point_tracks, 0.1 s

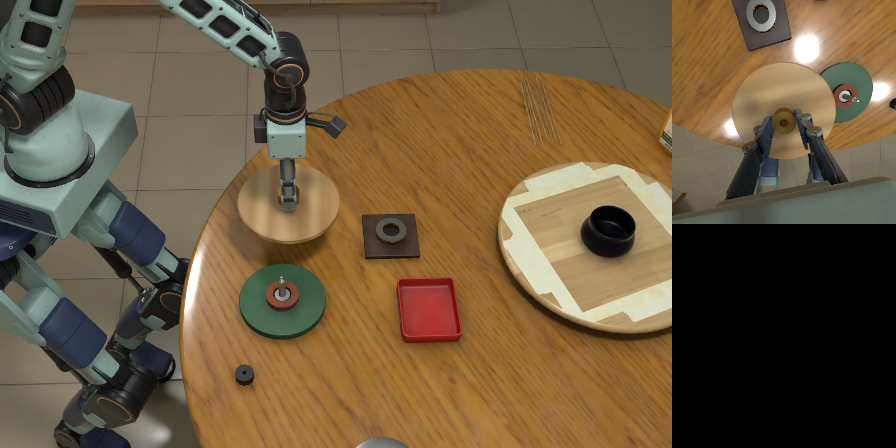R -82 -59 1456, -2 64 77, 6 77 -64, 37. Base. Camera 1224, 2 -63 -77
0: (285.7, 139.0, 1.364)
1: (287.2, 176.9, 1.474)
2: (287.8, 201.4, 1.437)
base: (0.000, 0.000, 0.000)

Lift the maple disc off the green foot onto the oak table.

0: (288.2, 140.7, 1.413)
1: (289.7, 178.8, 1.521)
2: (290.3, 198.7, 1.490)
